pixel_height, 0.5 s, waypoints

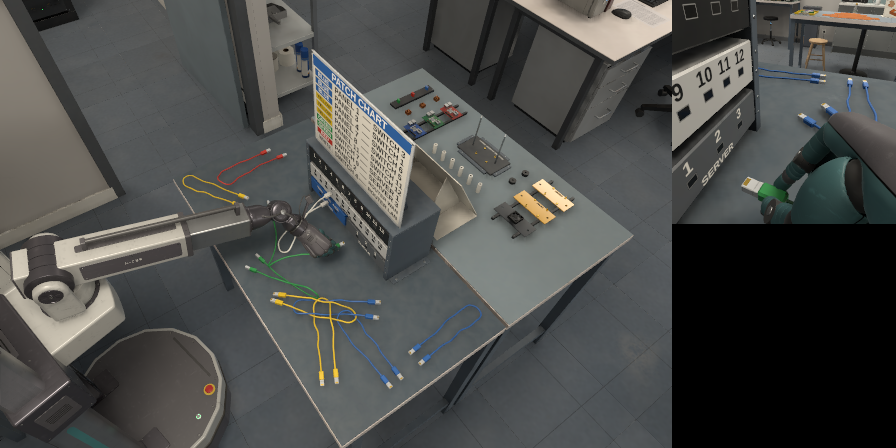R -5 1324 888, 49 82 31, 55 -1 -84, 0, tips 18 38 121, 16 60 122, 7 32 70, -8 29 64, -17 31 57. Base. Camera 1400, 0 80 59, 100 0 0

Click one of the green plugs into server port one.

R344241060500500500500t500526487i505473489m500499500r500500499l501500500 B500500500
